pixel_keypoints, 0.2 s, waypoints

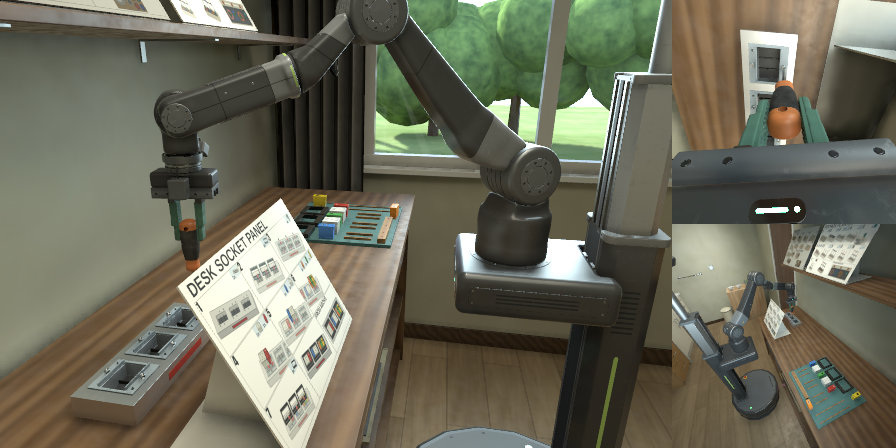R -274 17 939, 0 95 32, 100 1 -4, 31. Base. Camera 541, 0 -95 -32

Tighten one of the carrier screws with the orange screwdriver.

R348419501343515490365510511 B500500500
